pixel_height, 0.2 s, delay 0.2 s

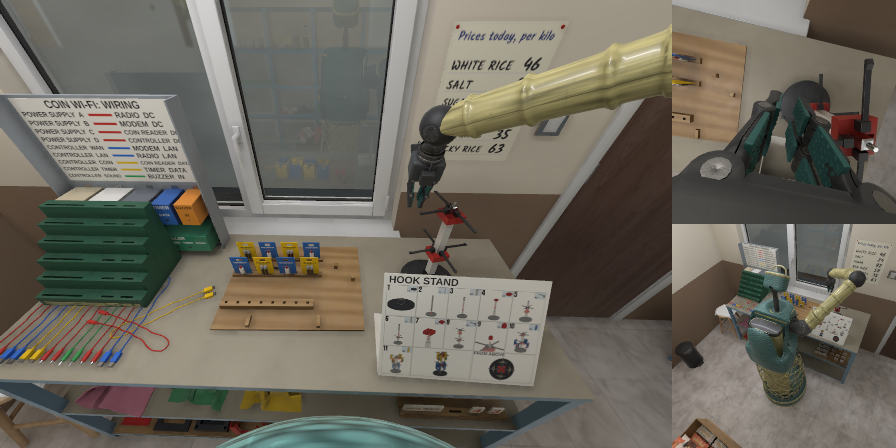R 235 403 619, 2 97 23, 99 1 -12, 17. Base. Camera 772, 0 63 78, 100 0 0

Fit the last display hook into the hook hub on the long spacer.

R373210315486539504500 B500500500
